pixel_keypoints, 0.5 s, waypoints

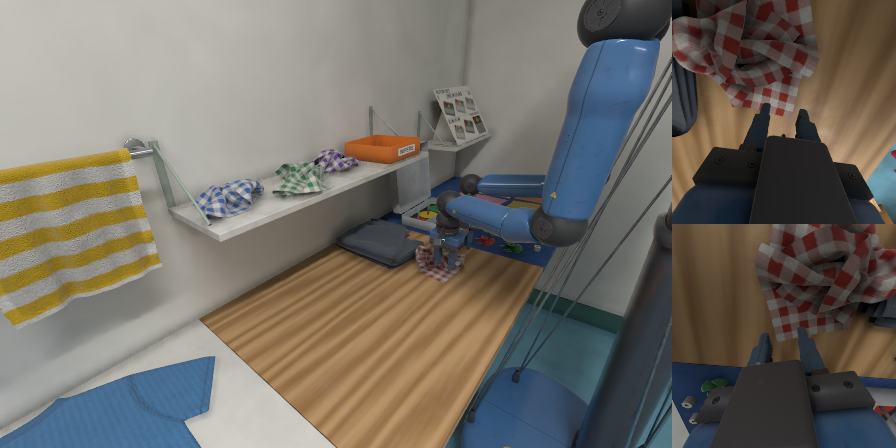R 461 74 1160, 0 94 35, -91 -15 39, 38. L 361 131 1048, 10 87 48, 69 29 -66, 38. Base. Camera 1408, -6 -91 -41

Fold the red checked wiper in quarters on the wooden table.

R627499516631546516614542514 L608529518614578517598568517 B500500500
